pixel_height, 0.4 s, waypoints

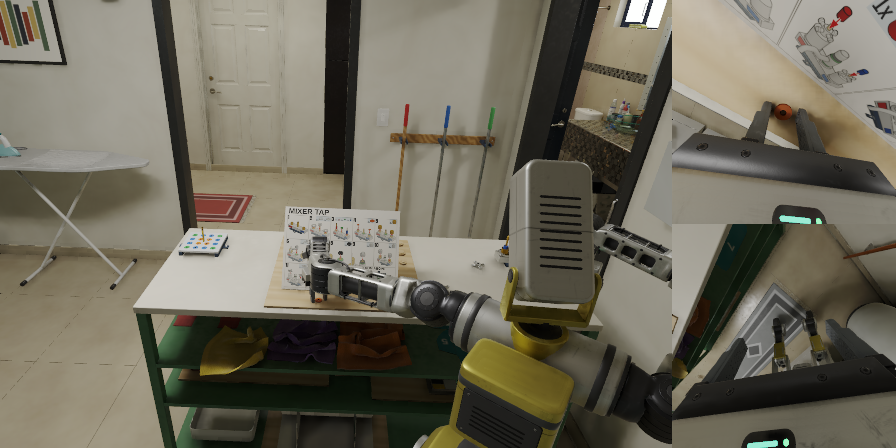R 626 665 946, 0 100 0, 78 0 -63, 110. L -32 906 1253, 0 100 0, 93 0 37, 35. Base. Camera 927, 1 44 90, 100 -3 0

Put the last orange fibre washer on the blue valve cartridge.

R564297263 L318297021499500501481 B501500500
